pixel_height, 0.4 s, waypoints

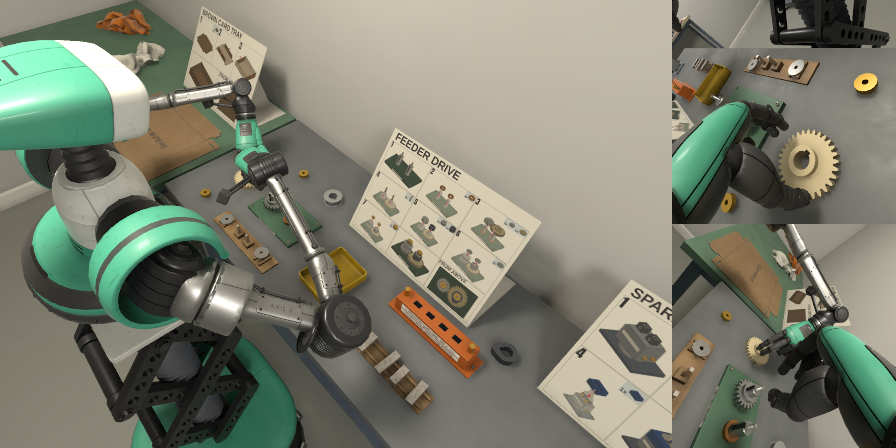R -199 734 795, 6 94 35, -59 -25 77, 10, tips 15 29 124, 15 64 125, 6 44 74, -10 41 66, -21 39 59. L -271 878 1024, 1 100 0, -13 0 99, 76, tips 15 -1 125, 24 -92 126, 6 -92 126, -10 -40 66, -21 -39 60. Base. Camera 938, 0 75 67, 100 0 0

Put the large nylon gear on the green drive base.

R255180204500500500499t500500500i501500500m500500500r500500500l501500500 L247170037500500500484t500492500i499505500m500506499r500500499l500500499 B500500500
